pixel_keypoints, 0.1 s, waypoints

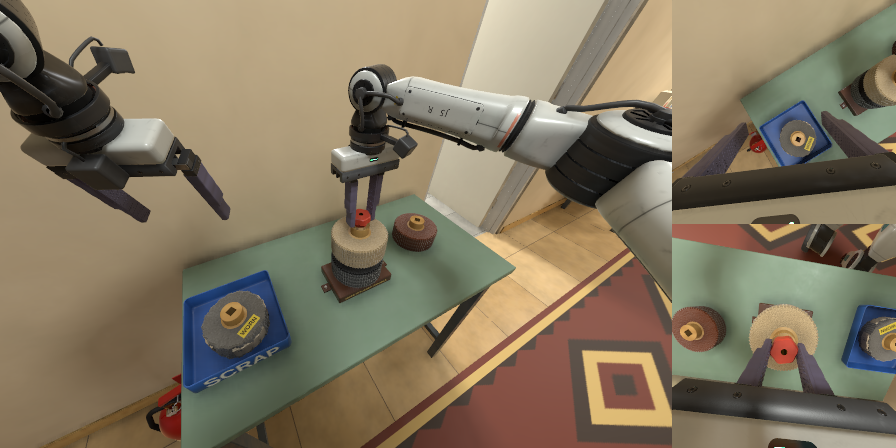R 57 -16 520, 0 76 65, -89 30 -35, 43. L -263 -21 384, -3 47 88, 100 -3 5, 127. Base. Head -7 41. Camera 554, 0 -75 -66

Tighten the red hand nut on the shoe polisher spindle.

R527418501535486487513490514 L292406502390478501303482502 B500500500 E499500
